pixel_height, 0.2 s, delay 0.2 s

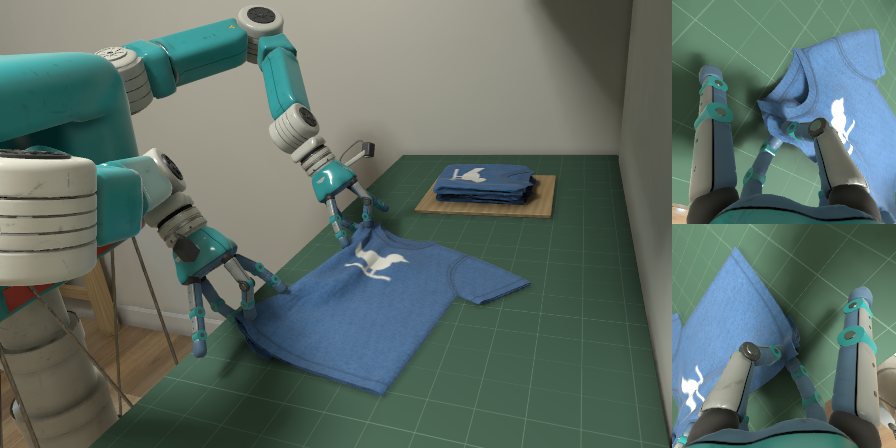R -157 349 588, 49 82 -28, -70 57 42, 0, tips 0 -5 120, 84 0 118, 0 8 120, -75 0 122. L 12 353 866, 50 82 -28, 70 -58 -42, 0, tips 0 5 120, 83 0 119, 0 -7 119, -76 0 122. Base. Camera 393, -4 37 93, 99 11 0

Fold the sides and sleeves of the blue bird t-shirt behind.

R237317037502500503500t500525478i500500500m500466465r499500500 L357228031502500503500t500476479i502500498m500534466r500500500 B500500500
